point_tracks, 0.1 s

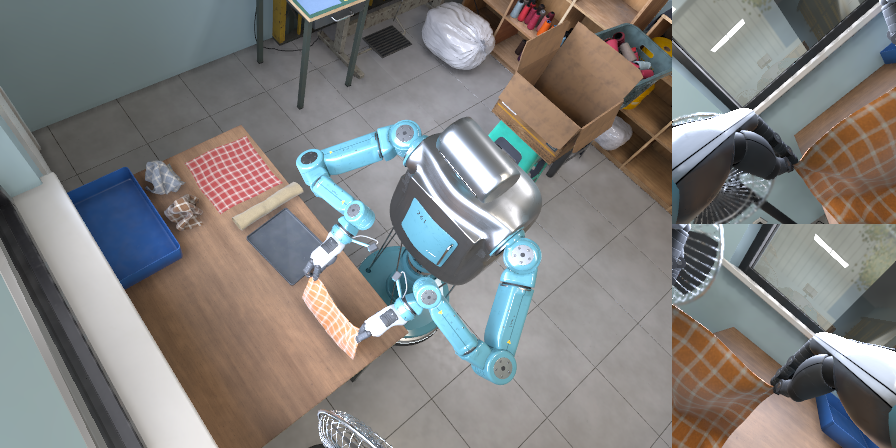R -61 150 1367, -34 68 65, -68 30 -67, 0, tips 12 42 124, 21 46 124, 4 50 125. L 70 306 1301, -44 56 70, 68 -30 67, 0, tips 10 -41 124, 21 -42 123, 9 -52 128. Base. Camera 1505, 13 -48 -87
0: (327.4, 248.2, 1.289)
1: (316.2, 273.7, 1.374)
2: (311.3, 276.3, 1.361)
3: (0.012, 0.042, 0.124)
4: (0.021, 0.046, 0.124)
5: (0.004, 0.050, 0.125)
10: (382.8, 316.1, 1.217)
11: (362.7, 332.9, 1.308)
12: (358.0, 336.2, 1.295)
13: (0.010, -0.041, 0.124)
14: (0.021, -0.042, 0.123)
15: (0.009, -0.052, 0.128)
base: (0.000, 0.000, 0.000)

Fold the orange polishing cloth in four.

0: (321.4, 253.6, 1.293)
1: (311.8, 278.2, 1.380)
2: (306.8, 281.0, 1.368)
3: (0.018, 0.068, 0.112)
4: (0.019, 0.029, 0.116)
5: (0.005, 0.041, 0.121)
10: (376.8, 322.0, 1.221)
11: (358.2, 337.4, 1.314)
12: (353.3, 340.9, 1.302)
13: (0.019, -0.067, 0.112)
14: (0.018, -0.030, 0.117)
15: (0.005, -0.037, 0.120)
